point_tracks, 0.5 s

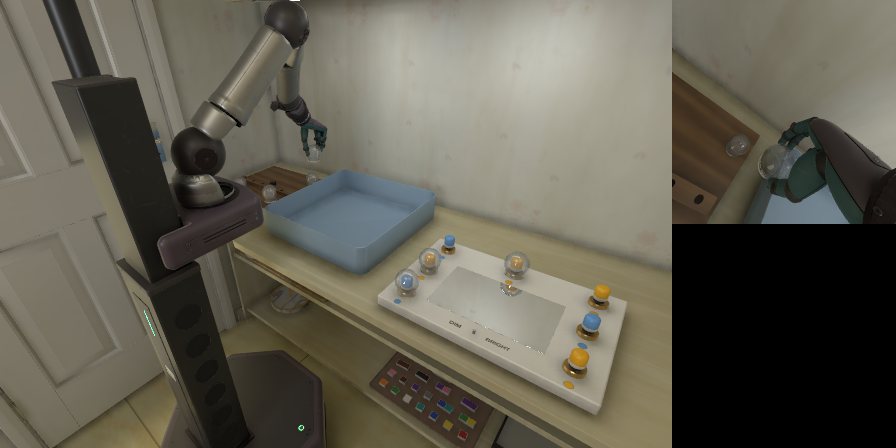R -83 -277 1340, 6 87 50, 62 -42 67, 48, tips 15 15 124, 24 78 125, 6 78 125, -10 43 56, -22 42 51. Base. Camera 606, -5 -87 -49
0: (309.7, 116.3, 1.281)
1: (306.6, 151.5, 1.317)
2: (318.6, 146.3, 1.363)
3: (0.015, 0.015, 0.124)
4: (0.024, 0.078, 0.125)
5: (0.006, 0.078, 0.125)
6: (-0.010, 0.043, 0.056)
7: (-0.022, 0.042, 0.051)
base: (0.000, 0.000, 0.000)

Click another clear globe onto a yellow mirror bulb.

0: (338.1, 122.7, 1.181)
1: (333.9, 159.6, 1.227)
2: (345.8, 155.6, 1.255)
3: (0.018, 0.047, 0.116)
4: (0.022, 0.061, 0.122)
5: (0.006, 0.061, 0.121)
6: (-0.010, 0.044, 0.055)
7: (-0.021, 0.041, 0.052)
